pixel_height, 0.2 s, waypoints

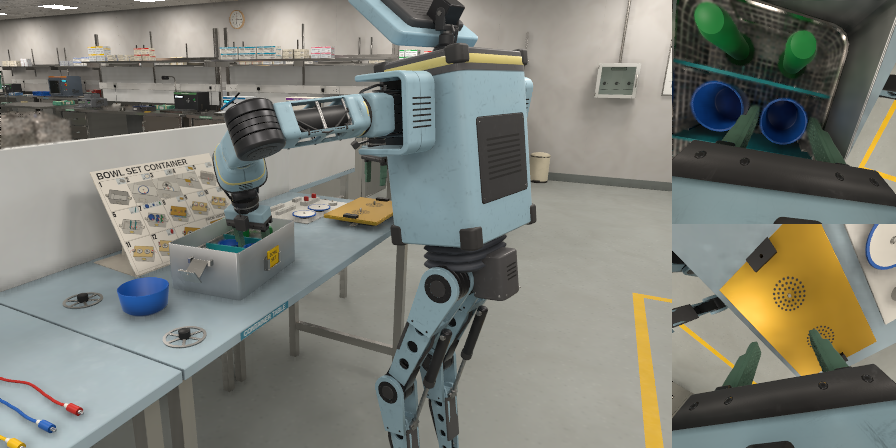R 143 358 1770, -1 100 0, -60 0 80, 69. L -215 437 1258, 9 97 24, 93 0 -36, 67. Base. Camera 510, 0 28 96, 100 -1 0

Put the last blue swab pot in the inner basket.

R374179152 L254246072500500500501 B500500500
